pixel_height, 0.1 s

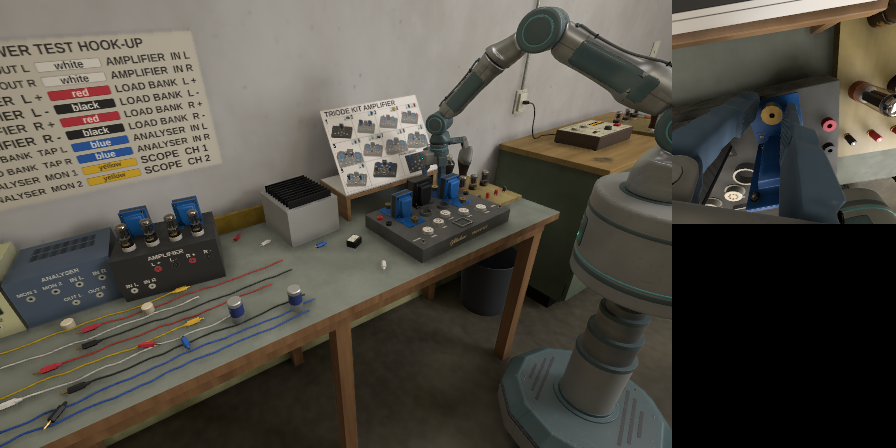R 361 532 1204, 7 100 0, 100 -7 7, 32. Base. Camera 589, -3 49 87, 100 7 0

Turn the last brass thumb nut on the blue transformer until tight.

R436186057501455500500 B500500500
